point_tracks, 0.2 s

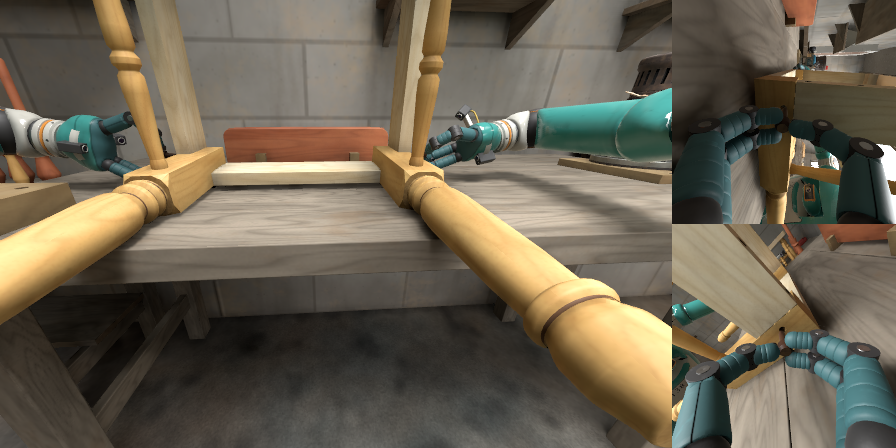R 163 -134 476, -97 23 -6, -1 24 97, 4, tips 0 -13 129, 12 9 130, -12 8 131. L -302 -123 440, 97 10 20, 18 -88 -43, 5, tips 0 13 128, 12 -9 131, -12 -9 131. Base. Head -5 23. Camera 795, 0 -92 -39
0: (478.1, 140.1, 0.483)
1: (422.1, 150.0, 0.464)
2: (417.7, 156.5, 0.488)
3: (0.000, -0.013, 0.129)
4: (0.012, 0.009, 0.130)
5: (-0.012, 0.008, 0.131)
10: (86.3, 142.2, 0.417)
11: (164.6, 146.4, 0.435)
12: (166.2, 160.8, 0.446)
13: (0.000, 0.013, 0.128)
14: (0.012, -0.009, 0.131)
15: (-0.012, -0.009, 0.131)
base: (0.000, 0.000, 0.000)
head: (-0.088, 0.400)

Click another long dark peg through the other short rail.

0: (477.3, 140.0, 0.484)
1: (420.9, 150.6, 0.467)
2: (417.5, 155.9, 0.487)
3: (0.000, -0.010, 0.128)
4: (0.012, 0.007, 0.129)
5: (-0.012, 0.005, 0.129)
10: (86.1, 142.0, 0.416)
11: (164.7, 147.3, 0.436)
12: (166.1, 159.8, 0.445)
13: (0.000, 0.011, 0.127)
14: (0.012, -0.007, 0.130)
15: (-0.012, -0.008, 0.131)
head: (-0.088, 0.397)
